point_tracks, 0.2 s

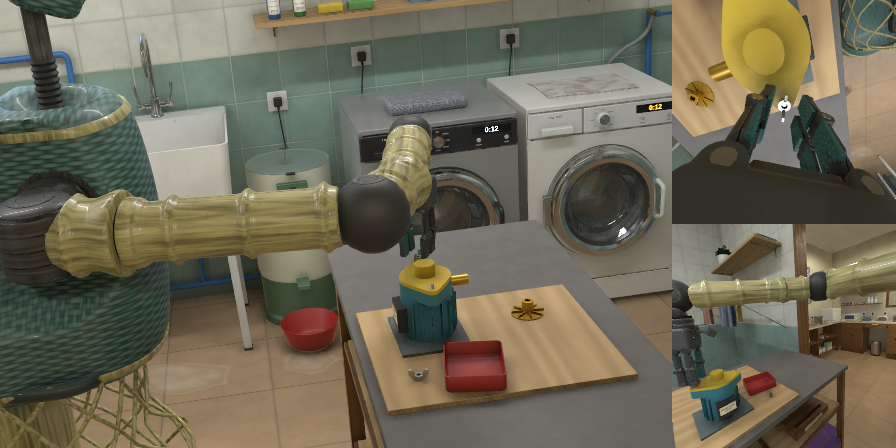R 165 44 1944, 9 93 36, -88 -10 47, 32. Camera 934, -9 -93 -36
0: (412.9, 189.0, 1.901)
1: (428.2, 245.9, 1.932)
2: (404.7, 243.2, 1.957)

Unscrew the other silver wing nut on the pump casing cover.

0: (412.4, 185.1, 1.898)
1: (424.9, 243.9, 1.922)
2: (407.2, 237.6, 1.961)
